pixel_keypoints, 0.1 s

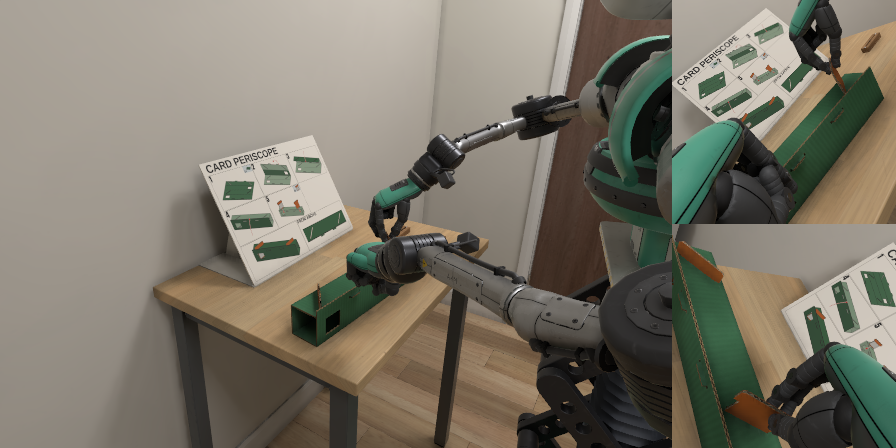R 115 28 1016, -6 90 43, -100 -4 -5, 0, tips 15 39 124, 24 52 126, 7 54 125, -10 40 59, -20 37 55. L 71 118 803, -7 76 65, 37 62 -69, 0, tips 22 -46 81, 17 -49 125, 6 -43 74, -10 -40 66, -20 -32 66. Base. Camera 530, 1 -93 -38

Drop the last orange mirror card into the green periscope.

R556459511555533510544533510t502517494i497491496m499493496r500500500l501500500 L548524500t500500500i501500500m500500501r500500500l500500500 B500500500
